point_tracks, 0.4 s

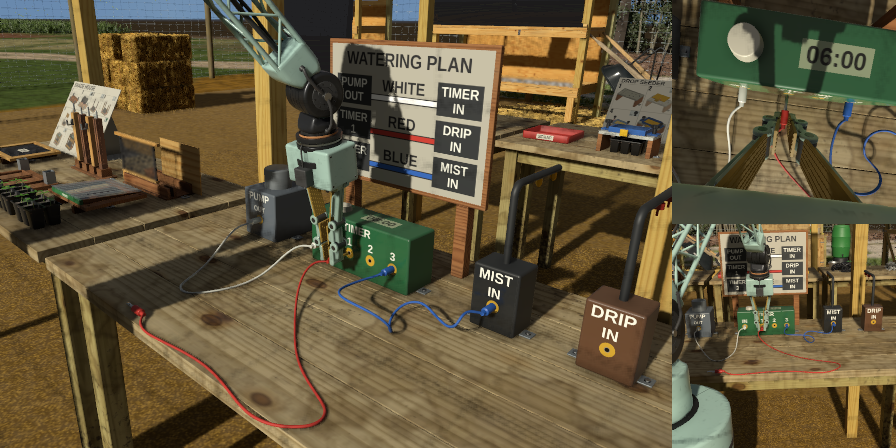R -10 58 1209, 9 89 44, 72 25 -65, 13. Base. Camera 538, 1 -94 -34
0: (324.9, 198.4, 1.157)
1: (324.8, 248.0, 1.220)
2: (336.1, 252.4, 1.198)
base: (0.000, 0.000, 0.000)

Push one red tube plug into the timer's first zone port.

0: (328.4, 197.3, 1.163)
1: (330.6, 247.5, 1.223)
2: (337.3, 250.1, 1.210)
